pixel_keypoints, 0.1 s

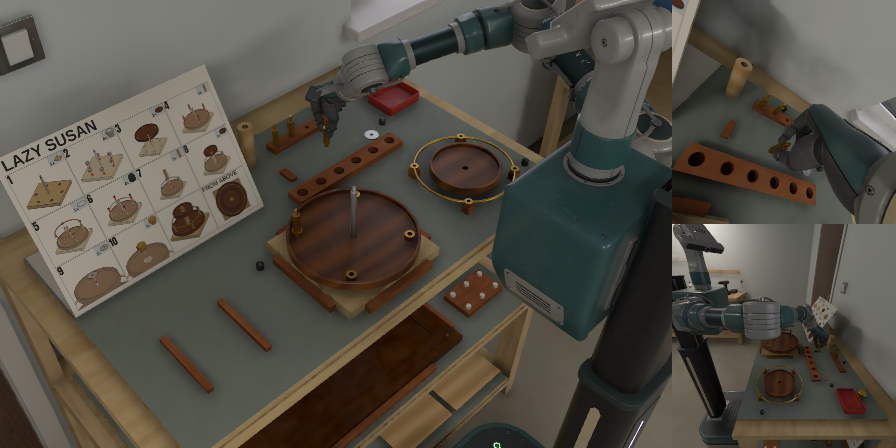R -21 -195 1553, 0 71 71, -58 -58 57, 1, tips 15 35 125, 16 58 126, 6 44 64, -10 42 57, -22 41 52. Base. Camera 1066, 0 -71 -70

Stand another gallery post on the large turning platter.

R498302472500380474496374472t501514496i502486495m500500499r500500500l500500499
